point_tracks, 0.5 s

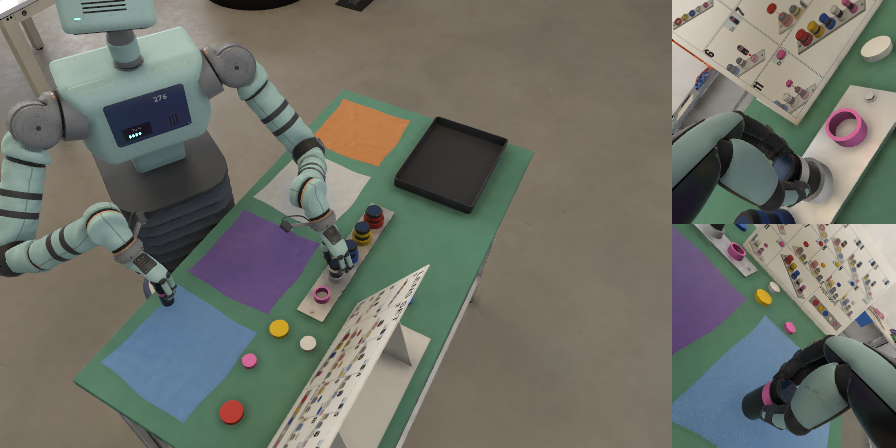R -391 148 1200, 0 65 76, 82 43 -37, 22, tips 11 21 104, 17 56 105, 3 56 105. L -1 102 1293, 0 66 75, -73 -52 45, 26, tips 13 -19 104, 17 -58 105, 3 -59 105. Base. Camera 1103, 0 -65 -76
0: (148.6, 256.5, 1.109)
1: (156.4, 283.9, 1.208)
2: (169.4, 292.8, 1.192)
3: (0.011, 0.021, 0.104)
4: (0.017, 0.056, 0.105)
5: (0.003, 0.056, 0.105)
10: (334.2, 233.3, 1.202)
11: (327.7, 259.6, 1.303)
12: (341.4, 270.0, 1.282)
13: (0.013, -0.019, 0.104)
14: (0.017, -0.058, 0.105)
15: (0.003, -0.059, 0.105)
base: (0.000, 0.000, 0.000)

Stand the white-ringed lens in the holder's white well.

0: (148.7, 256.5, 1.109)
1: (158.8, 285.5, 1.205)
2: (167.2, 291.2, 1.195)
3: (0.015, 0.049, 0.094)
4: (0.017, 0.037, 0.097)
5: (0.004, 0.048, 0.102)
10: (334.3, 232.5, 1.200)
11: (327.0, 258.3, 1.302)
12: (342.2, 269.9, 1.279)
13: (0.012, -0.017, 0.104)
14: (0.017, -0.060, 0.105)
15: (0.003, -0.060, 0.105)
